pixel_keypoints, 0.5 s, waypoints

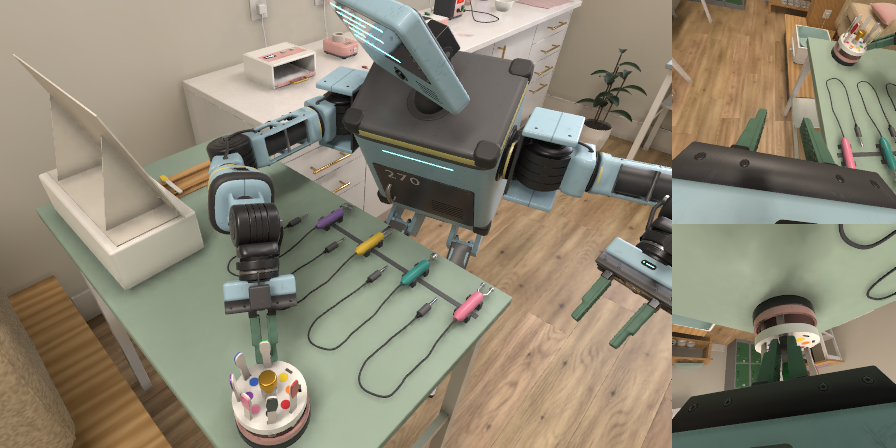R -111 208 697, 10 99 -4, 98 -9 14, 11. L 379 148 631, -63 78 8, -56 -52 64, 47. Base. Camera 685, 0 -77 -63

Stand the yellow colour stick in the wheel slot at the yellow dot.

R423576503417690503443684505 L816556500 B500500500
